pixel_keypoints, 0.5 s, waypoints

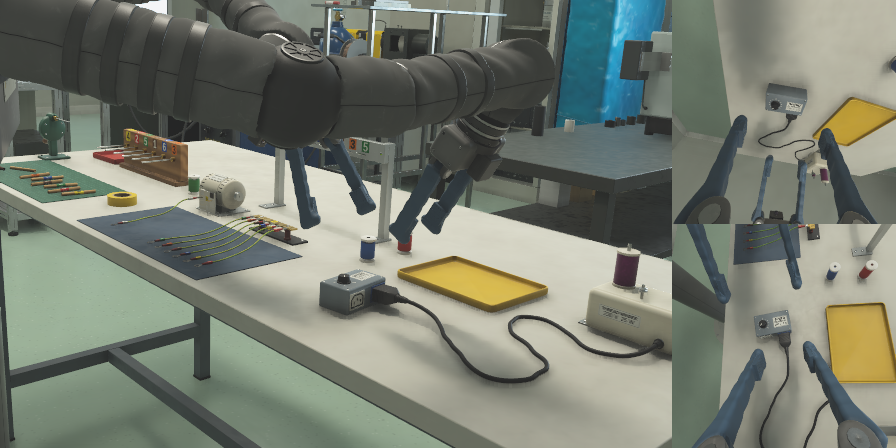R 115 1 1094, -41 74 54, 66 -16 73, 60. L 4 -19 1157, 33 94 -8, 65 -16 74, 112. Camera 418, 5 -96 -26

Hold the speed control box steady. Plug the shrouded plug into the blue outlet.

done
